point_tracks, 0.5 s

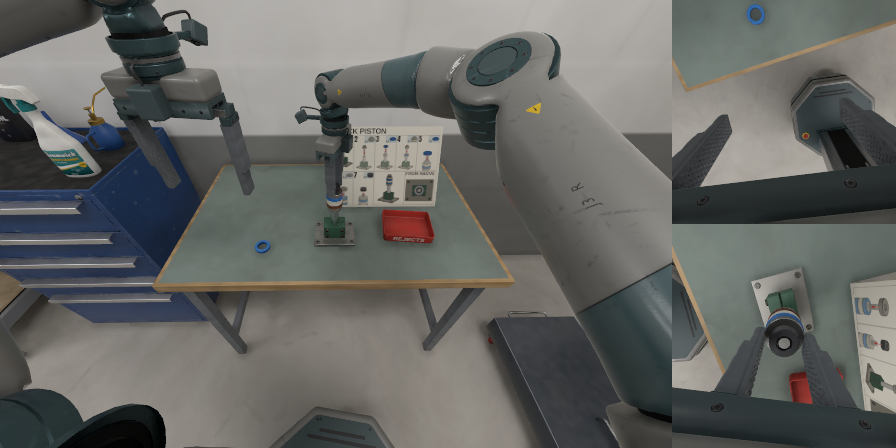R -4 -112 705, 0 70 71, 37 -66 65, 44. L -219 -72 412, 0 70 71, 99 10 -10, 128. Base. Head 8 45. Camera 1418, 0 -70 -71
0: (333.5, 147.4, 0.620)
1: (329.4, 191.3, 0.684)
2: (337.6, 179.3, 0.726)
10: (175.1, 108.8, 0.326)
11: (249.1, 185.0, 0.404)
12: (168.7, 177.9, 0.419)
base: (0.000, 0.000, 0.000)
head: (0.143, 0.786)

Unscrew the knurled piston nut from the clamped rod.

0: (333.5, 147.4, 0.620)
1: (327.8, 190.8, 0.686)
2: (339.2, 179.8, 0.725)
10: (175.4, 108.8, 0.326)
11: (249.3, 185.0, 0.404)
12: (168.9, 177.8, 0.419)
